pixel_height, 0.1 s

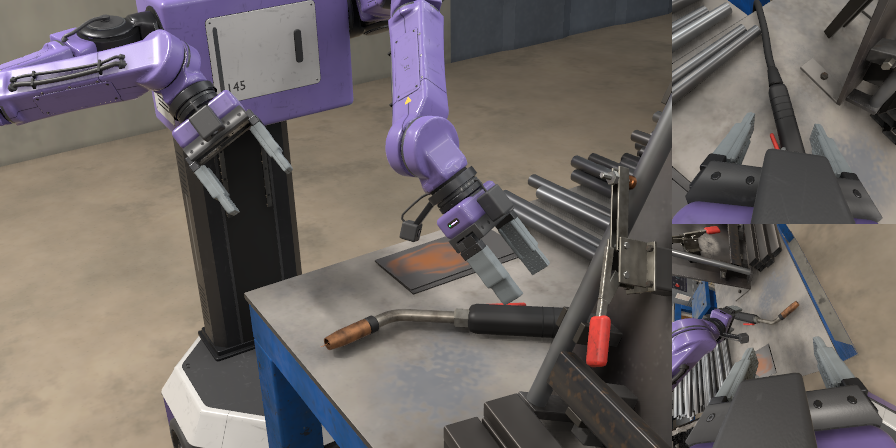R -136 454 1004, 56 68 -48, -83 51 -24, 80. L 199 562 911, 56 72 -41, -55 -5 -83, 80. Camera 633, -3 46 89, 100 7 0

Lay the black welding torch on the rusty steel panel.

R256185178500500500500 L524279068500500500500
